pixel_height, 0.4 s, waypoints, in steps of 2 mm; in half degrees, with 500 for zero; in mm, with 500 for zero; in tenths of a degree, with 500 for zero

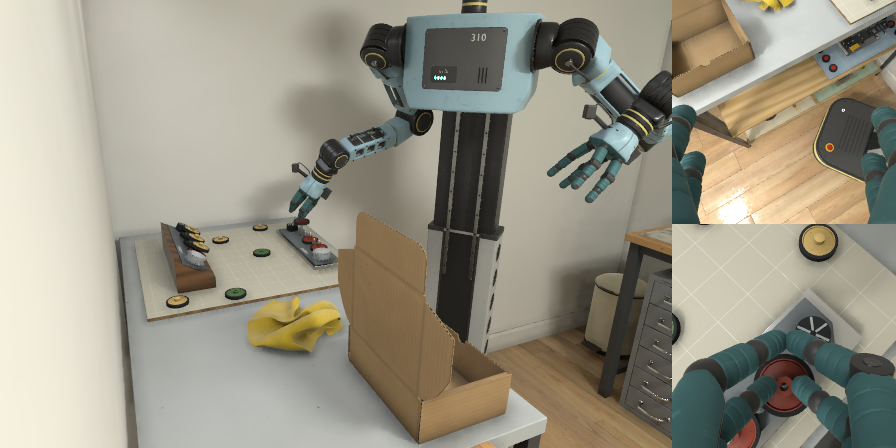R -111 424 1407, -50 84 19, 35 0 94, 0, tips 19 -5 131, 19 8 130, -19 13 131, -19 -13 131. L 462 209 914, -65 76 3, 9 4 99, 112, tips 19 66 131, 19 -66 131, -19 -66 131, -19 66 131. Base. Camera 1374, 0 31 95, 100 -2 0

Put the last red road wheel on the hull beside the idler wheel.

R297212473500500500500t500502499i500496499m500494498r500506498 L570182583 B500500500
